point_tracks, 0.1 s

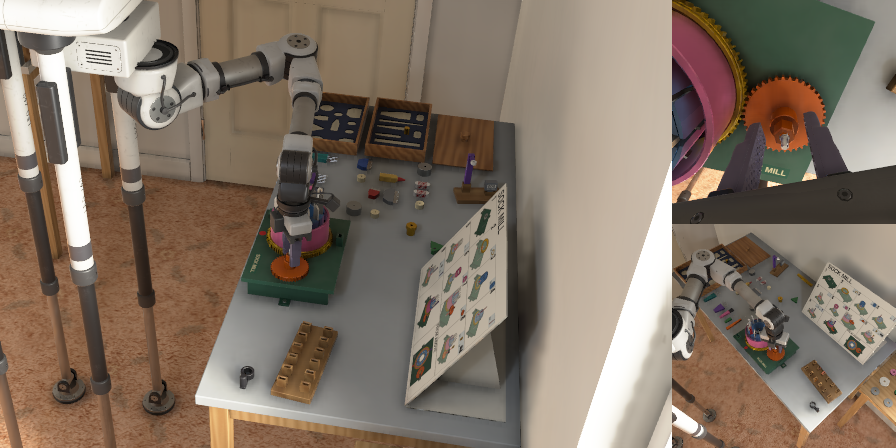R -96 66 1890, -6 81 59, 36 57 -74, 36. Base. Camera 1272, 5 -80 -59
0: (292.1, 208.1, 1.820)
1: (286.0, 246.0, 1.911)
2: (294.4, 261.5, 1.869)
base: (0.000, 0.000, 0.000)

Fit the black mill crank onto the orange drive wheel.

0: (290.2, 198.7, 1.789)
1: (283.6, 237.8, 1.880)
2: (293.1, 253.2, 1.839)
